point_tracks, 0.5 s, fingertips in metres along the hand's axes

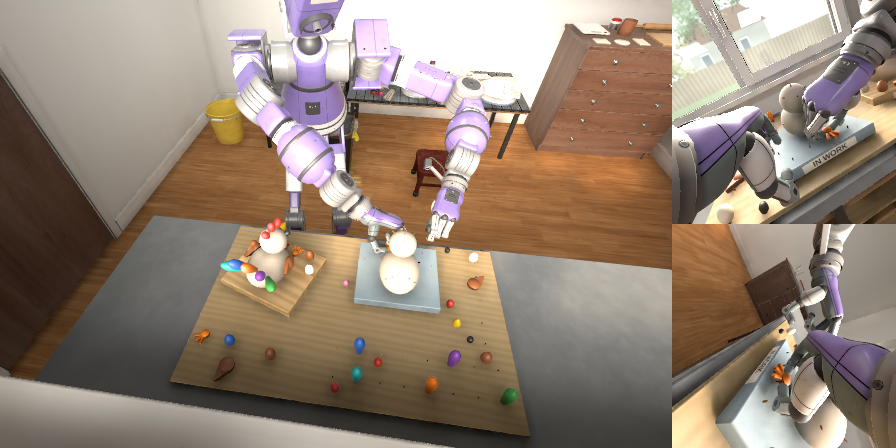R 145 74 888, 20 94 26, 98 -20 -4, 6, tips 17 31 107, 18 59 108, 7 44 68, -10 42 60. L 237 35 891, -29 86 41, 23 -36 91, 26, tips 17 -18 106, 16 -75 108, 6 -43 74, -10 -40 66. Base. Camera 728, 0 -70 -72
0: (383.6, 207.4, 0.857)
1: (386.1, 252.7, 0.889)
2: (395.9, 250.8, 0.888)
3 thumb: (0.017, 0.031, 0.107)
4 index: (0.018, 0.059, 0.108)
5 middle: (0.007, 0.044, 0.068)
6 ring: (-0.010, 0.042, 0.060)
10: (446.3, 195.0, 0.841)
11: (426.4, 233.1, 0.911)
12: (426.7, 240.0, 0.870)
13 thumb: (0.017, -0.018, 0.106)
14 index: (0.016, -0.075, 0.108)
15 middle: (0.006, -0.043, 0.074)
16 ring: (-0.010, -0.040, 0.066)
base: (0.000, 0.000, 0.000)

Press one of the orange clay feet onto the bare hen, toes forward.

0: (383.3, 209.0, 0.861)
1: (386.5, 253.9, 0.893)
2: (395.0, 252.3, 0.892)
3 thumb: (0.018, 0.032, 0.105)
4 index: (0.018, 0.055, 0.106)
6 ring: (-0.010, 0.041, 0.060)
10: (446.4, 195.0, 0.841)
11: (426.4, 233.0, 0.912)
12: (426.7, 240.1, 0.870)
13 thumb: (0.016, -0.018, 0.107)
14 index: (0.016, -0.076, 0.108)
16 ring: (-0.010, -0.040, 0.065)
